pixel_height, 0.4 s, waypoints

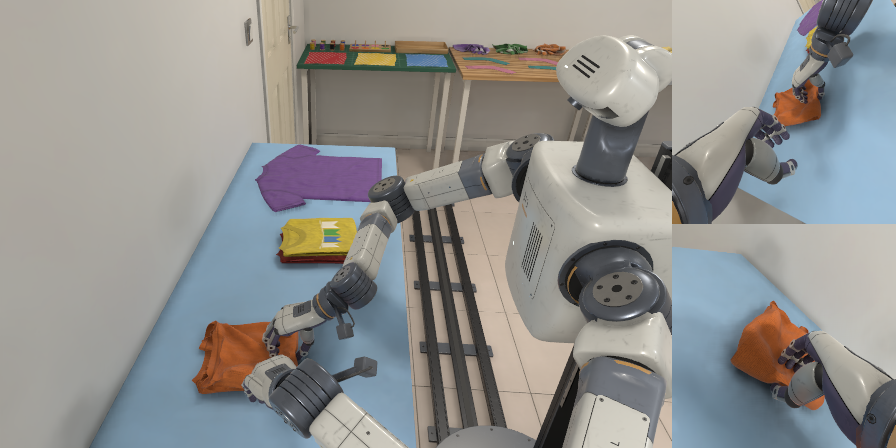R -100 796 708, -19 98 -1, -98 -19 -5, 32, tips 15 23 124, 21 70 126, 4 70 125, -13 69 122, -28 71 109. L -83 684 502, -7 99 12, 47 14 -87, 33, tips 14 -23 124, 21 -71 125, 4 -71 125, -13 -72 122, -28 -73 109. Base. Camera 816, 0 55 84, 100 -1 0

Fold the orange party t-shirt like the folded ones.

R284353020500500506489t500504500i500492500m500492500r500494500l500494500 L283403132500500500501t500500500i500500500m500500500r500500500l500500500 B500500500
